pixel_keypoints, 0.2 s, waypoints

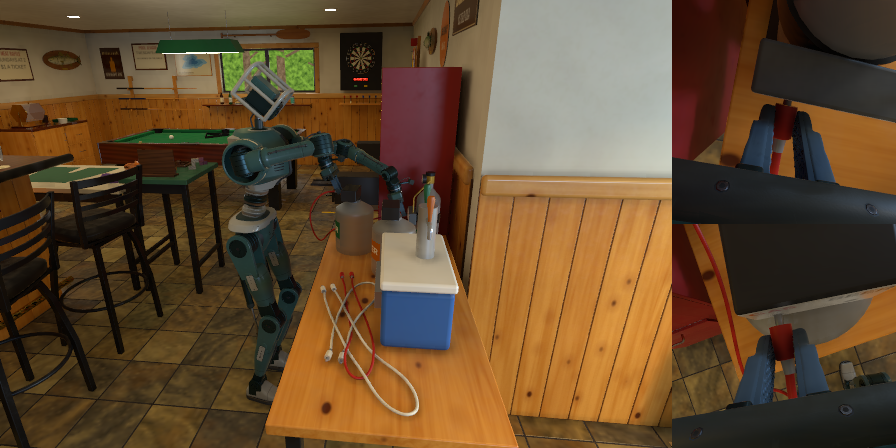R 16 -155 1906, 43 88 22, -25 35 -90, 17. L 329 -54 2003, 37 88 30, -12 36 -92, 17. Base. Camera 1605, -1 -93 -36

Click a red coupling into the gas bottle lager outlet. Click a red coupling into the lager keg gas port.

R491414500503448496502449504 L559449499568483503568481495 B500500500
